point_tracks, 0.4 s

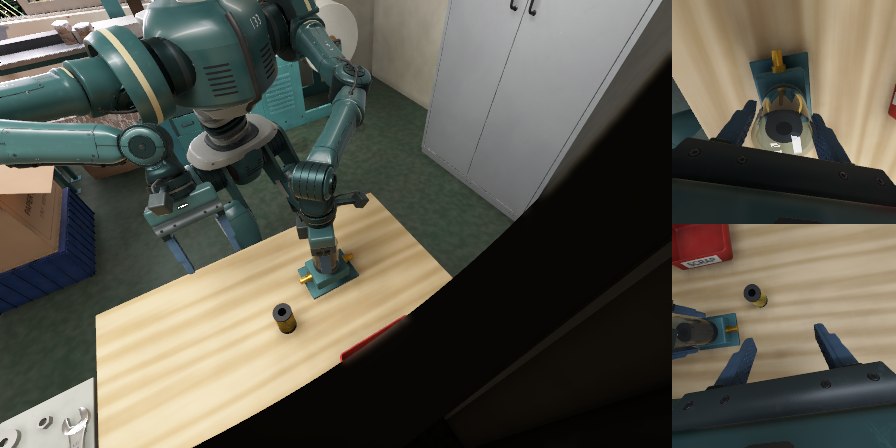R -226 56 549, 30 86 42, -83 45 -32, 75. L -25 64 658, 6 65 76, 12 75 -65, 69. Base. Camera 622, -6 -65 -76
0: (177.1, 195.0, 0.499)
1: (235.8, 241.6, 0.564)
2: (185.6, 266.8, 0.534)
10: (318.1, 215.7, 0.567)
11: (325.6, 269.6, 0.629)
12: (321.6, 236.6, 0.686)
base: (0.000, 0.000, 0.000)

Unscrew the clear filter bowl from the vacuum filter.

0: (177.2, 194.9, 0.499)
1: (235.9, 241.5, 0.565)
2: (185.6, 266.7, 0.534)
10: (318.0, 215.3, 0.566)
11: (315.7, 268.7, 0.630)
12: (331.0, 236.9, 0.683)
